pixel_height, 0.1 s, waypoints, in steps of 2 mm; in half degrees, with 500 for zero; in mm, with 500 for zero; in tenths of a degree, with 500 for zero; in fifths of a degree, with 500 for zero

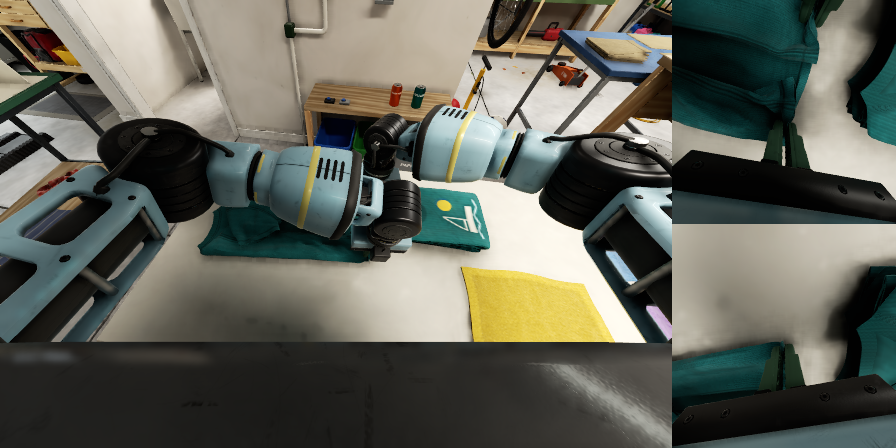R 84 470 388, -7 100 -3, 100 7 -4, 6. L 79 470 250, -7 98 18, 100 7 -3, 6. Base. Head 0 55. Camera 1305, 0 82 58, 100 0 0

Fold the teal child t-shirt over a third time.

R364207415500500499501 L367252416500499500501 B500500500 E500497
